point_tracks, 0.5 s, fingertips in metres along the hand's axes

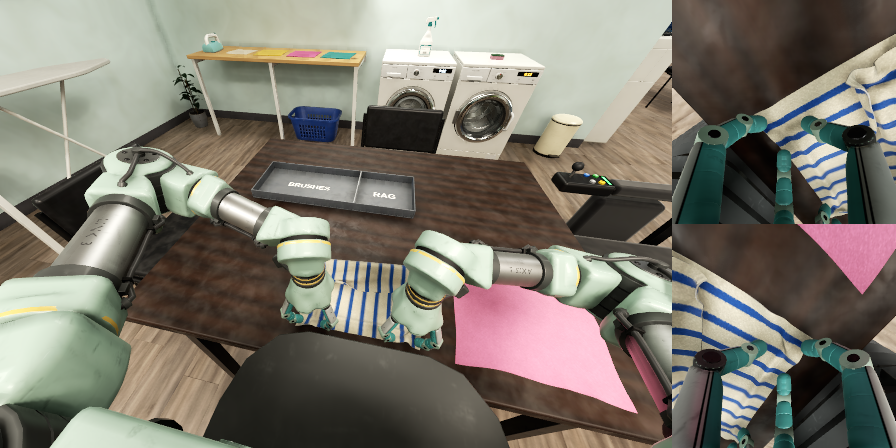R 145 224 507, 0 72 70, -20 68 -70, 45, tips 0 -31 147, 27 15 146, -27 15 147. L -49 197 534, 0 72 70, 20 -68 70, 45, tips 0 31 146, 27 -15 146, -27 -15 147. Base. Camera 537, 0 -72 -70
0: (417.8, 301.8, 0.423)
1: (404.2, 315.2, 0.530)
2: (404.3, 346.3, 0.484)
3 thumb: (0.000, -0.031, 0.147)
4 index: (0.027, 0.015, 0.146)
5 middle: (-0.027, 0.015, 0.147)
10: (308.7, 282.8, 0.451)
11: (316.3, 299.0, 0.557)
12: (308.5, 327.0, 0.511)
13 thumb: (0.000, 0.031, 0.146)
14 index: (0.027, -0.015, 0.146)
15 middle: (-0.027, -0.015, 0.147)
base: (0.000, 0.000, 0.000)

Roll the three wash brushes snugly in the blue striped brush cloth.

0: (417.2, 303.8, 0.427)
1: (403.8, 316.7, 0.533)
2: (403.9, 347.6, 0.488)
3 thumb: (0.000, -0.030, 0.147)
10: (308.1, 284.5, 0.455)
11: (316.2, 300.3, 0.562)
12: (308.5, 328.3, 0.516)
13 thumb: (0.000, 0.030, 0.147)
14 index: (0.026, -0.015, 0.146)
15 middle: (-0.027, -0.015, 0.146)
